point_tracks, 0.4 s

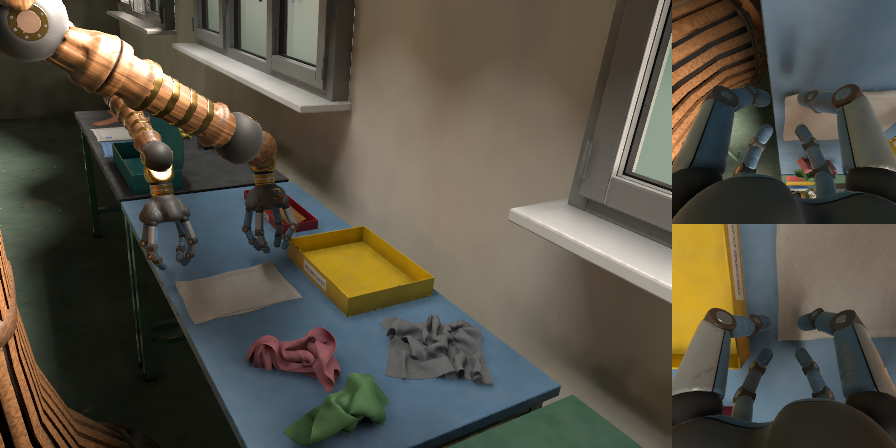R -189 60 1648, 9 98 16, -96 4 29, 60, tips 0 -40 179, 40 0 179, 0 40 179, -40 0 179. L -452 98 1536, 9 98 15, 29 -17 94, 60, tips 0 40 179, 40 0 179, 0 -40 179, -40 0 179. Base. Camera 808, 6 -91 -40
0: (266.1, 202.9, 1.629)
1: (283.2, 242.9, 1.636)
2: (258.3, 243.7, 1.660)
3: (0.000, -0.040, 0.179)
4: (0.040, 0.000, 0.179)
5: (0.000, 0.040, 0.179)
6: (-0.040, 0.000, 0.179)
10: (164.3, 215.6, 1.518)
11: (178.1, 255.5, 1.574)
12: (161.7, 262.2, 1.499)
13: (0.000, 0.040, 0.179)
14: (0.040, 0.000, 0.179)
15: (0.000, -0.040, 0.179)
16: (-0.040, 0.000, 0.179)
base: (0.000, 0.000, 0.000)

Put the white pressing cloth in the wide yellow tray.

0: (270.6, 205.6, 1.576)
1: (286.8, 247.2, 1.590)
2: (260.9, 246.5, 1.613)
10: (168.9, 210.9, 1.527)
11: (181.6, 249.5, 1.590)
12: (165.7, 257.3, 1.516)
